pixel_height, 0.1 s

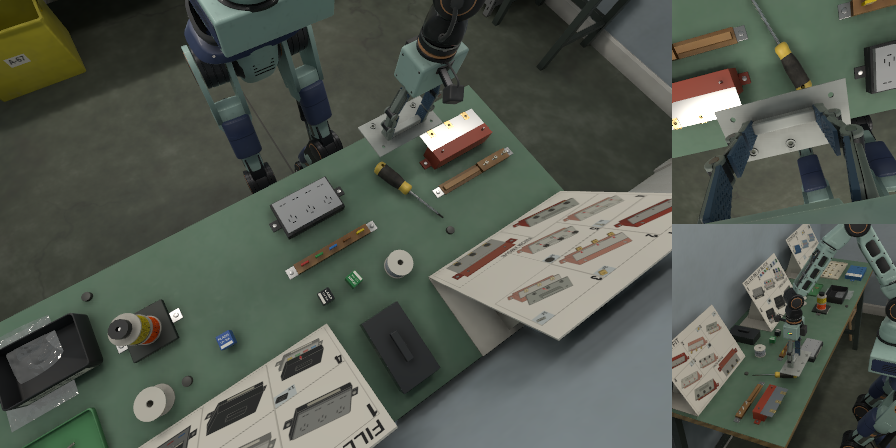R 173 549 426, -1 100 0, -84 -1 -54, 79. Base. Camera 701, 4 94 33, 100 -5 0

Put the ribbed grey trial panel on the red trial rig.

R425109152501500499481 B500500500
